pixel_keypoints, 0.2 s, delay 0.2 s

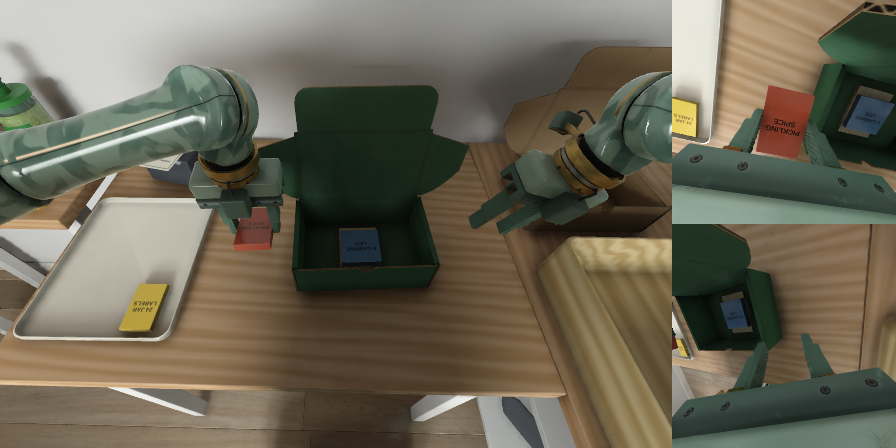R 233 -2 449, -37 47 80, 93 17 33, 45. L -129 1 480, 0 57 82, 100 -4 3, 55. Base. Head 0 52. Camera 491, 0 -62 -78

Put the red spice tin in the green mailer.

R734424500637491500670502500 L494426499516494512474496515 B500500500 E499500
